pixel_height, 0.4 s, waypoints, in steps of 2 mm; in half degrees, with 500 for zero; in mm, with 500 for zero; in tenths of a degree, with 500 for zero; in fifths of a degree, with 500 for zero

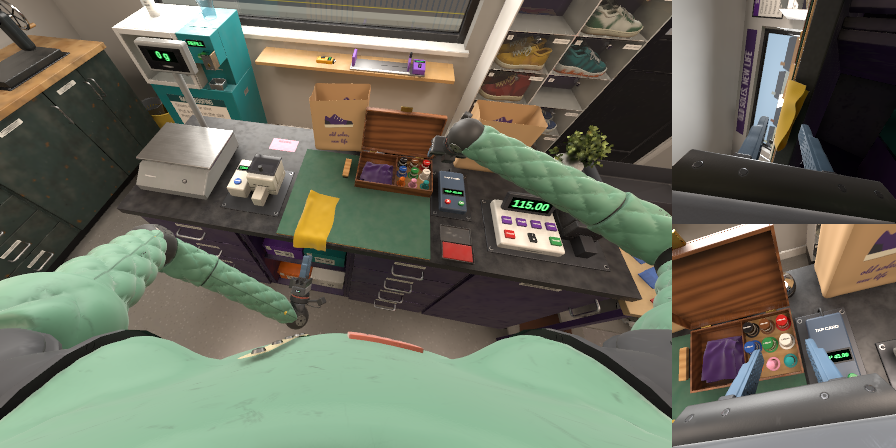R 364 605 657, 10 83 55, 98 1 -19, 59. L -105 827 361, 19 -47 86, 10 88 46, 43. Base. Head 0 58. Camera 1680, 0 85 53, 100 0 0

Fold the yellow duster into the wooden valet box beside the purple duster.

R441153538501501499500 L307258425503500499500 B500500500
